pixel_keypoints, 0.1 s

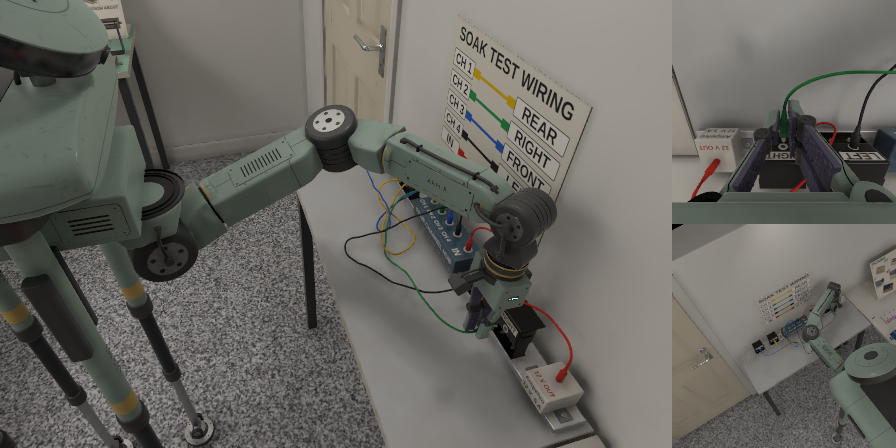R 251 177 813, -4 76 65, -27 -64 72, 10. Base. Camera 756, -1 -75 -66

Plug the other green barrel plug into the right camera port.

R664587514649661517643648508
